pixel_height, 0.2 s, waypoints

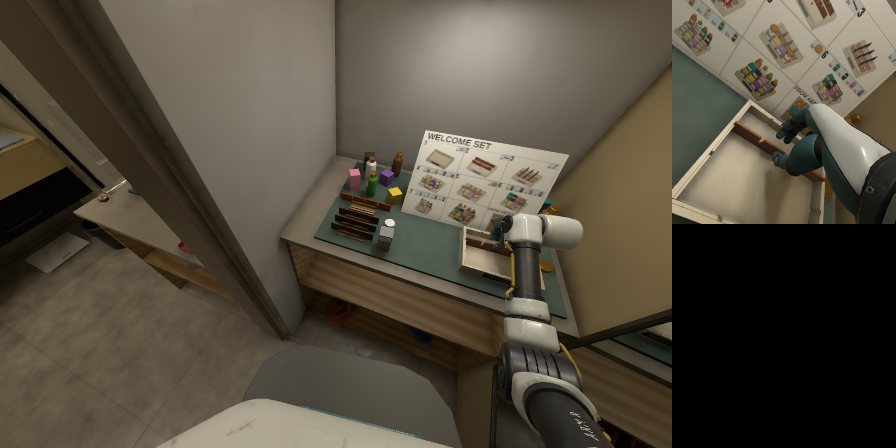R 510 588 424, 1 100 4, 33 -5 94, 20, tips 15 29 124, 23 64 125, 6 65 125, -10 40 66, -21 39 59. Base. Camera 658, -1 76 65, 100 1 0

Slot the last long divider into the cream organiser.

R490231096499513500500t500500500i500500500m500501500r500500500l500500500 B500500500
